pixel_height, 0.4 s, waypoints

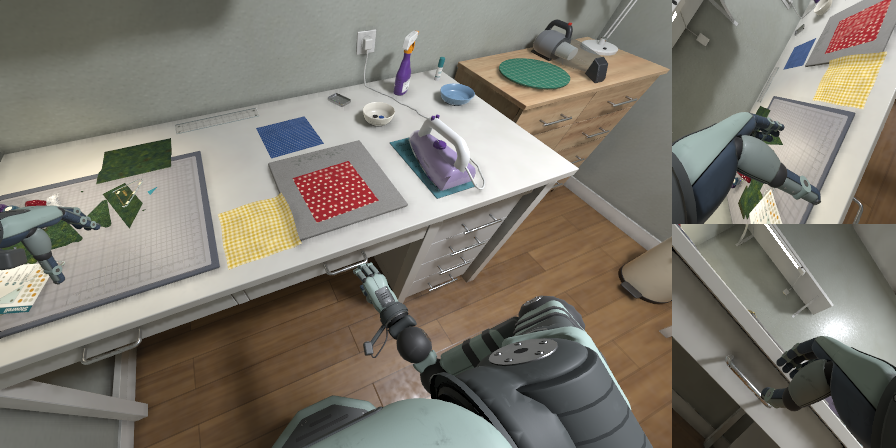R 64 656 328, -32 67 67, -31 -74 59, 34, tips 13 16 105, 18 63 105, 4 63 105, -10 63 102. L -418 380 243, 1 100 0, 3 -1 -100, 81, tips 13 10 103, 18 -89 104, 3 -89 105, -11 -90 102. Base. Head -22 52. Camera 744, 0 79 61, 100 0 0

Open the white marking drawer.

R346267033500500500499t500500500i500500500m500500500r500500500 B500500500
